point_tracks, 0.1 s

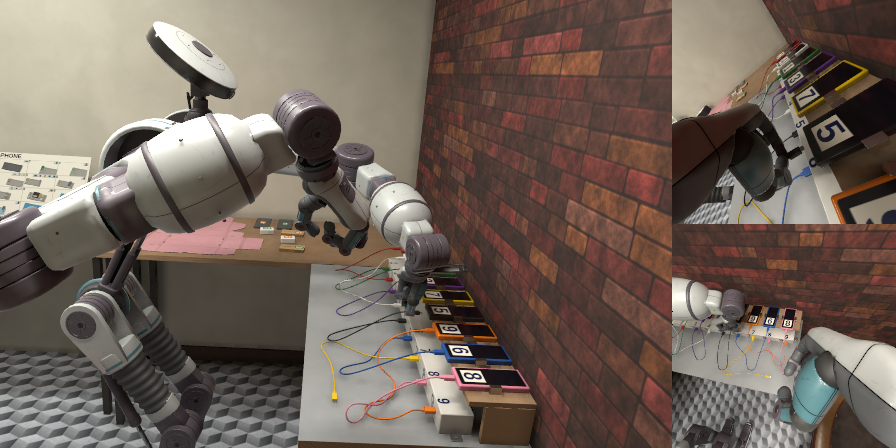R -26 31 921, -40 61 68, 88 47 10, 10, tips 24 37 133, 26 80 135, 9 55 93. L 188 238 1387, -16 94 30, 11 32 -94, 0, tips 24 -49 134, 28 -66 136, 9 -56 78. Base. Camera 707, 6 -96 -28
0: (349.1, 197.0, 0.840)
1: (313.4, 236.2, 0.920)
2: (328.1, 244.1, 0.923)
3: (0.024, 0.037, 0.133)
4: (0.026, 0.080, 0.135)
5: (0.009, 0.055, 0.093)
10: (413.8, 270.7, 1.350)
11: (405.7, 313.1, 1.377)
12: (403.9, 309.5, 1.396)
13: (0.024, -0.049, 0.134)
14: (0.028, -0.066, 0.136)
15: (0.009, -0.056, 0.078)
base: (0.000, 0.000, 0.000)

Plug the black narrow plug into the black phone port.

0: (348.8, 196.9, 0.840)
1: (313.1, 236.1, 0.920)
2: (327.9, 244.0, 0.923)
3: (0.024, 0.036, 0.134)
10: (413.3, 269.5, 1.352)
11: (407.0, 312.6, 1.376)
12: (405.6, 309.2, 1.395)
13: (0.028, -0.073, 0.118)
14: (0.033, -0.043, 0.120)
